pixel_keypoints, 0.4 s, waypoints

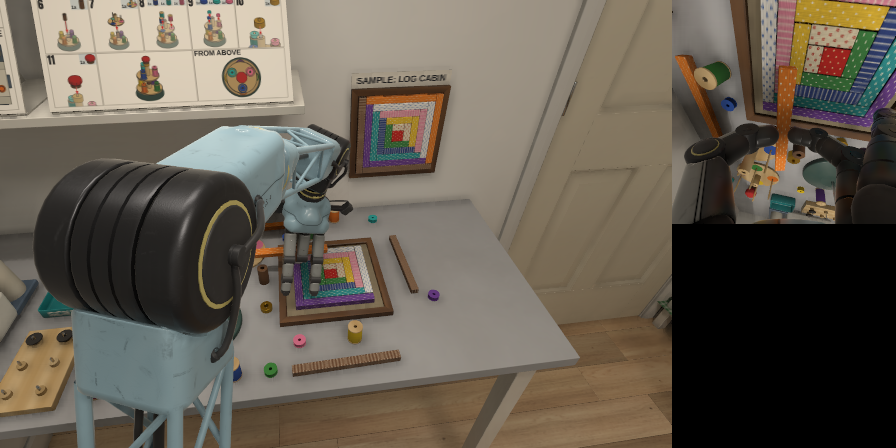R -98 58 900, -26 69 68, 17 72 -67, 10, tips 0 -19 158, 30 117 163, 0 15 161, -30 115 164. Camera 679, 1 -78 -63

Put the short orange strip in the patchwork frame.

R500460574489517551490525554t500502499i500499501m500497499r500500500
